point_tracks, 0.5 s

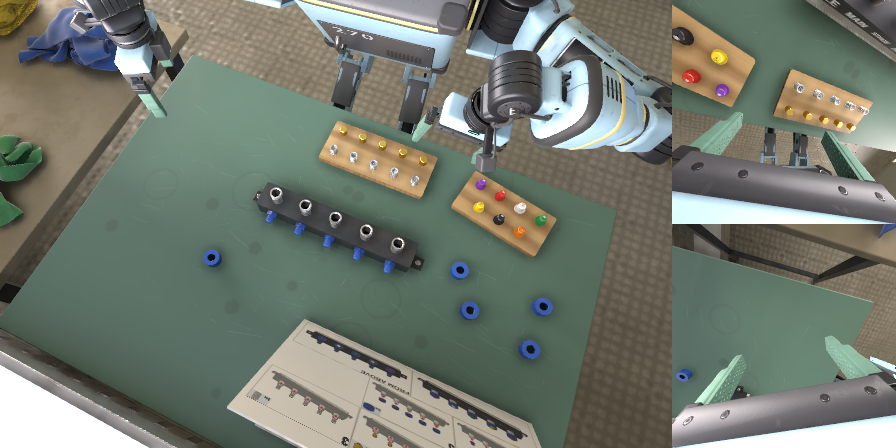R -328 -263 792, 1 37 93, -5 -93 37, 110. L 207 -145 773, -18 21 96, -94 -33 -11, 110. Base. Camera 1628, -1 -37 -93
0: (132.2, 34.4, 0.680)
1: (158.0, 112.8, 0.768)
2: (165.2, 57.4, 0.816)
10: (480.3, 114.9, 0.658)
11: (414.6, 132.5, 0.766)
12: (478.6, 156.9, 0.780)
base: (0.000, 0.000, 0.000)

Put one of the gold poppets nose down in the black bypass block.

0: (132.3, 34.5, 0.680)
1: (158.1, 112.8, 0.768)
2: (165.3, 57.5, 0.816)
10: (450.6, 103.0, 0.674)
11: (399.2, 127.9, 0.794)
12: (463.9, 153.1, 0.782)
